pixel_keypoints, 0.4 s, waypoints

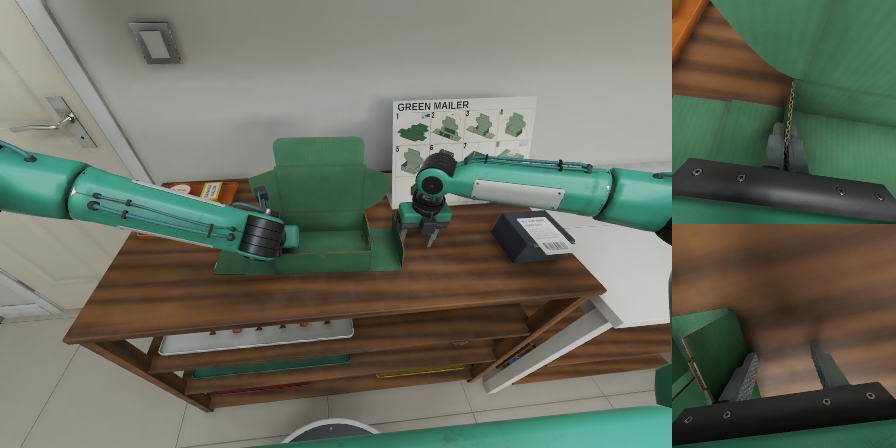R 204 47 672, 0 70 71, 100 -4 4, 64. L -143 34 668, -5 6 100, 100 -1 5, 3. Base. Head -5 45. Camera 527, 0 -71 -71

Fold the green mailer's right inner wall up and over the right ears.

R584480507556531506590529506 L436519505448520504442520504 B500500500
